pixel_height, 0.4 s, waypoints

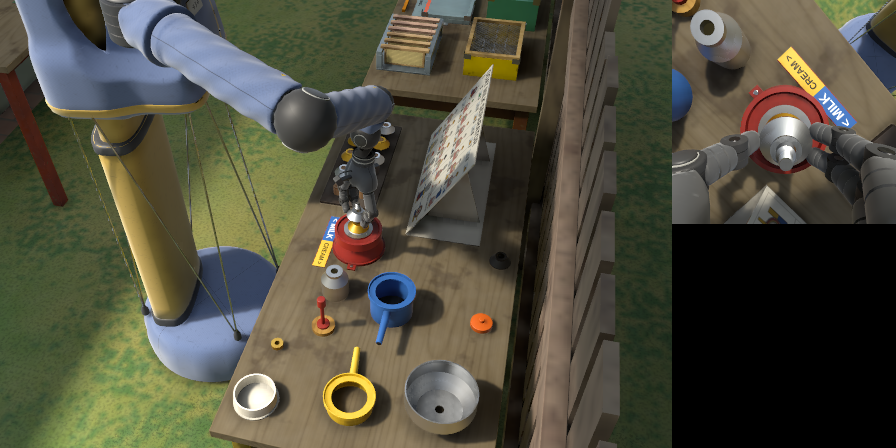R 6 1380 1424, -9 99 -5, -48 0 88, 52, tips 0 -37 176, 15 37 178, -15 37 178. Base. Camera 1507, -3 71 71, 100 4 0

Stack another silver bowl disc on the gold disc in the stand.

R358220096506500490485t500515496i500488497m500488497 B500500500
